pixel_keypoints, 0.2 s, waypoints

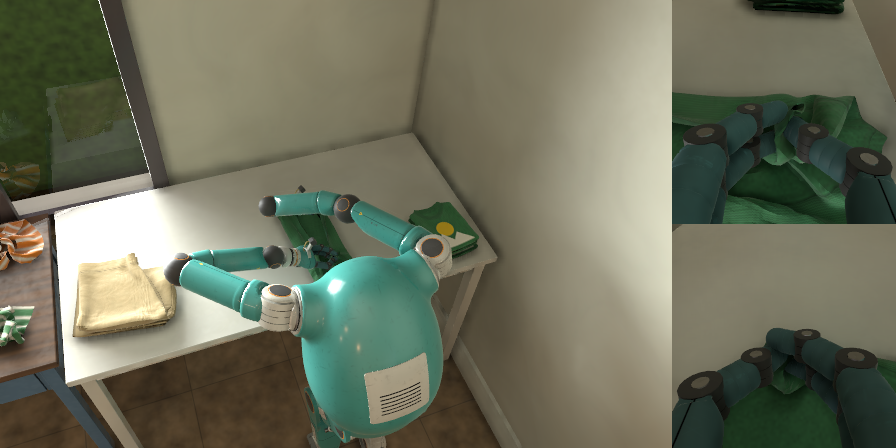R -79 -77 2124, 64 -7 77, 64 60 -48, 0, tips 0 -5 145, 12 -4 143, -12 6 148. L -11 114 1941, 80 4 60, 41 70 -59, 0, tips 0 7 145, 12 -5 148, -12 -6 146. Base. Camera 1608, 4 -65 -76

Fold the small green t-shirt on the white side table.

R455471501475466500479470500t500526483i500488492m500475486 L465549501497555499494544502t500472482i500525486m500519490 B500500500
